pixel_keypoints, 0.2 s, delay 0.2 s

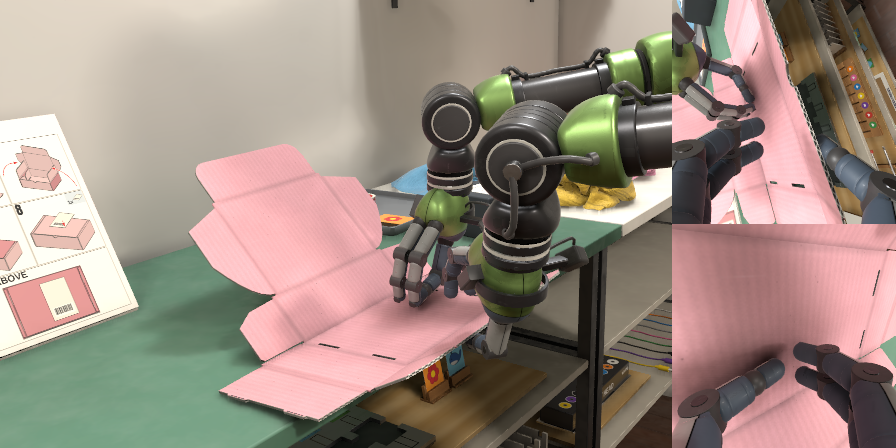R 101 92 980, -35 92 -17, -51 -34 -79, 7, tips 0 -8 142, 12 16 147, -12 16 147. L 142 92 817, -14 39 91, 18 91 -37, 40, tips 0 32 146, 12 -25 146, -12 -25 147. Base. Camera 1189, -6 -96 -26

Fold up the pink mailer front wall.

R608487499586621507571607490t500479507i500500500m500500500 L601533554580625549571564544t500488498i500500500m500500500 B500500500
